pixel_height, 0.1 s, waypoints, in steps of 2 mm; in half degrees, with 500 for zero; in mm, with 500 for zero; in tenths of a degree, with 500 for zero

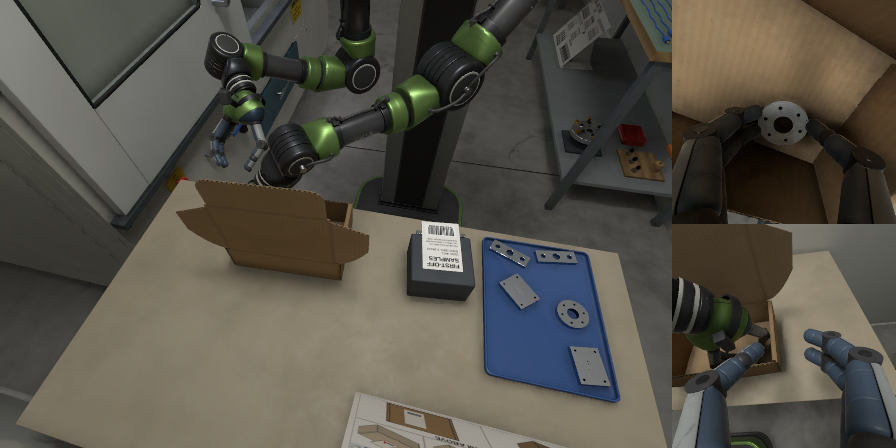R -242 517 538, -20 57 -79, -97 0 25, 44, tips 0 -31 145, 12 30 147, -12 30 147. L -164 652 457, 2 100 0, -99 2 -17, 48, tips 0 33 145, 12 -31 147, -12 -33 147. Base. Camera 1472, -4 82 58, 100 4 0

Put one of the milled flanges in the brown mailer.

R235160478501500500499t500500500i500500500m500500501 L278226410500500500507t500504500i500496500m500496500 B500501500
